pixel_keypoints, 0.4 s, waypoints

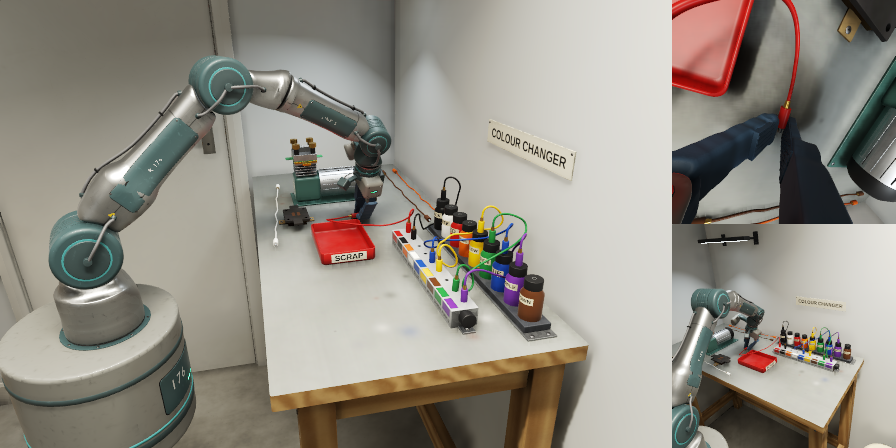R 68 -31 1316, -7 72 70, -29 -68 67, 9. Base. Camera 506, -4 -92 -39

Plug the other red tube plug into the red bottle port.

R534429510531487505526472513 B500500500
